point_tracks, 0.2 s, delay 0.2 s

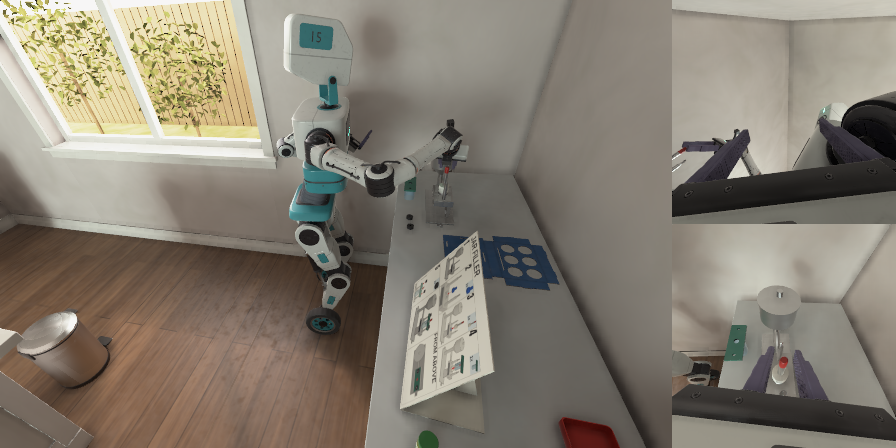R 457 -241 1242, 31 16 94, 92 19 -34, 36. L 108 -482 1461, 34 -33 -88, -79 -61 -8, 128. Base. Camera 823, -6 -80 -60
0: (447.6, 153.0, 1.129)
1: (439.5, 163.2, 1.251)
2: (453.8, 164.9, 1.232)
10: (347.9, 137.3, 1.566)
11: (345.2, 113.1, 1.455)
12: (369.3, 132.6, 1.466)
base: (0.000, 0.000, 0.000)

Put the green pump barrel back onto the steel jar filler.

0: (432.9, 145.0, 1.147)
1: (419.1, 155.5, 1.275)
2: (444.1, 157.4, 1.247)
